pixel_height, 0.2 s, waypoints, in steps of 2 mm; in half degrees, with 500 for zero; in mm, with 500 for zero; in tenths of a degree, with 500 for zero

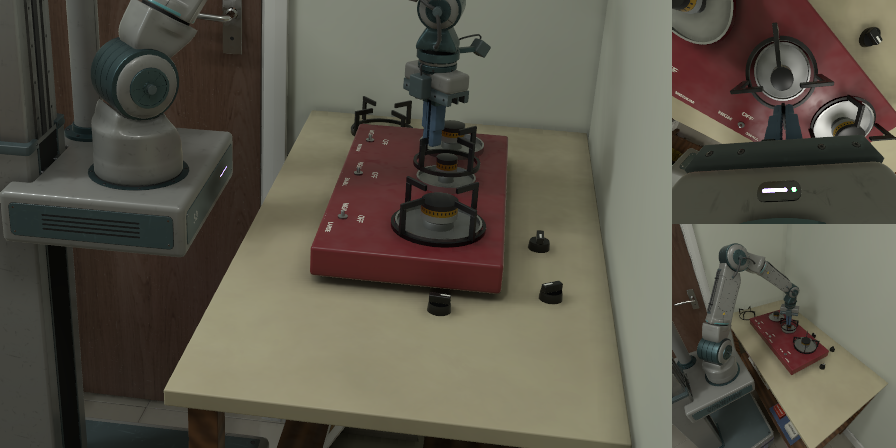R 183 656 1750, 0 100 -1, 59 -1 -80, 4. Base. Camera 1627, 1 42 91, 100 -3 0

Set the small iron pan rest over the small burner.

R430153471500500500496 B500500500
